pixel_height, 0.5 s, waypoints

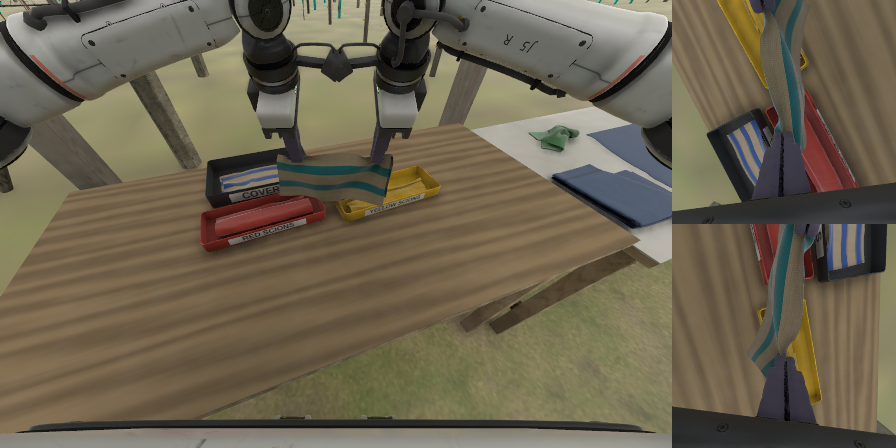R 87 260 422, 0 94 34, 0 -34 94, 2. L -84 260 423, 0 94 34, 0 34 -94, 2. Base. Head 0 49. Camera 471, 0 75 66, 100 0 0

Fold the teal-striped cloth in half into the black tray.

R377154211500500500498 L296154211500500500501 B511502623 E500500
